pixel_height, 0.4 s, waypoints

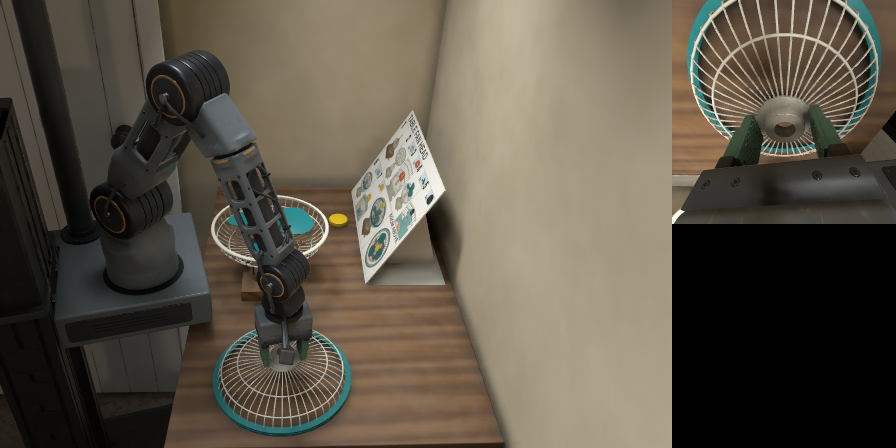R -58 827 780, -1 100 0, -95 -1 -31, 60. Base. Camera 901, 3 56 83, 100 -5 0

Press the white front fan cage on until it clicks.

R282351074499499500465
